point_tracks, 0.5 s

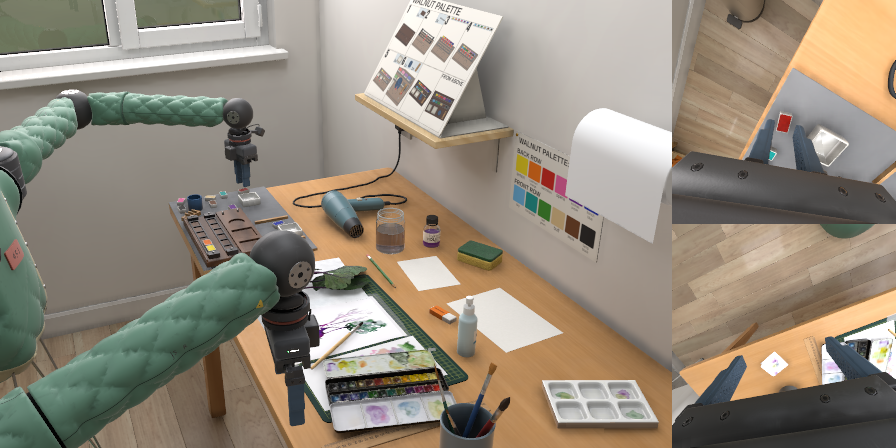R -68 240 1052, 2 90 43, -24 -41 88, 110. L -279 -129 2175, 2 91 42, 63 32 -71, 27. Base. Camera 857, -2 -90 -43
0: (284.1, 318.7, 1.001)
1: (296.5, 417.9, 0.995)
2: (280.2, 362.8, 1.109)
10: (239.1, 141.7, 2.124)
11: (246.2, 182.0, 2.158)
12: (237.8, 177.6, 2.192)
base: (0.000, 0.000, 0.000)

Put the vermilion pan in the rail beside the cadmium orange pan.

0: (284.1, 318.6, 1.001)
1: (296.5, 417.8, 0.995)
2: (280.2, 362.6, 1.109)
10: (239.6, 146.2, 2.128)
11: (246.6, 186.4, 2.162)
12: (238.2, 182.0, 2.196)
